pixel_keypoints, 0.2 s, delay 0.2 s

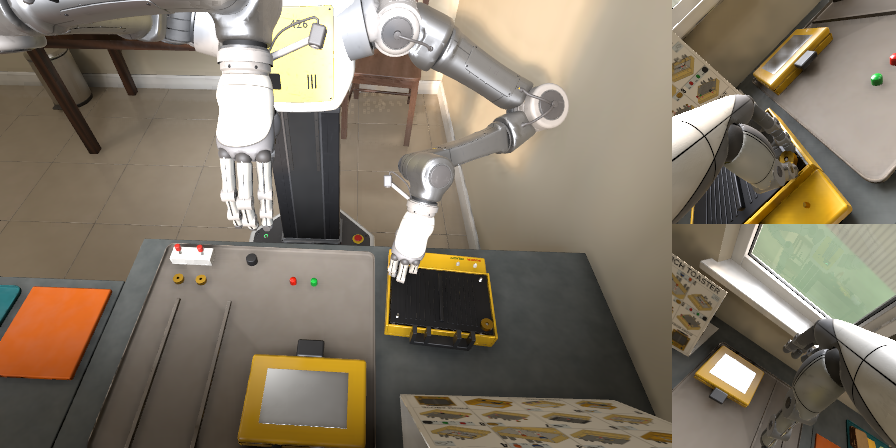R -95 -51 553, 0 64 77, -4 77 -64, 104, tips 9 -10 133, 25 112 135, 7 113 135, -11 113 131. L 144 101 915, 0 64 77, 33 -73 61, 13, tips 16 -34 134, 25 -63 136, 5 -64 135, -11 -47 60. Base. Camera 836, 0 -64 -77

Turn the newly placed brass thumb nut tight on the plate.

R418333500 L569517499564560495561570504t503463483i497523490m500517491r500501500 B500500500
